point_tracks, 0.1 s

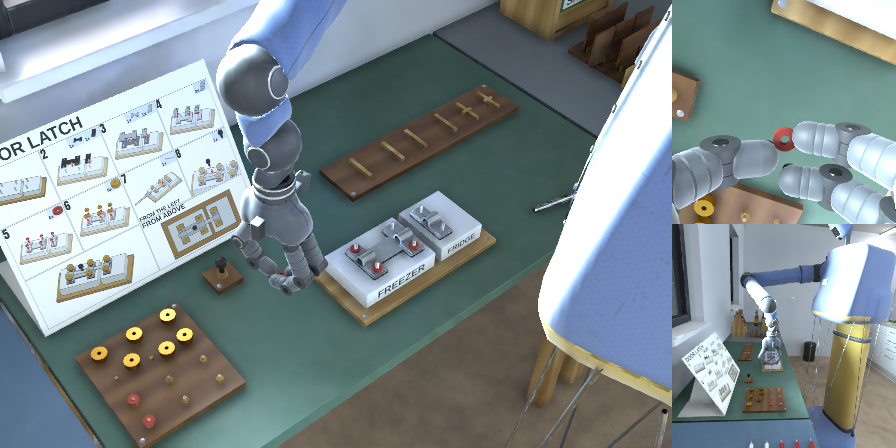R -88 81 1345, -2 71 70, 84 40 -38, 4, tips 0 -15 159, 15 15 161, -15 8 158. Base. Camera 1111, 1 -71 -71
0: (274.8, 219.8, 1.261)
1: (270.7, 272.6, 1.350)
2: (283.5, 279.3, 1.341)
3: (0.000, -0.015, 0.159)
4: (0.015, 0.015, 0.161)
5: (-0.015, 0.008, 0.158)
base: (0.000, 0.000, 0.000)

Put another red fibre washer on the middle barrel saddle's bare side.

0: (302.7, 203.0, 1.286)
1: (300.2, 255.1, 1.377)
2: (307.3, 262.9, 1.365)
3: (0.000, -0.010, 0.156)
4: (0.015, 0.007, 0.156)
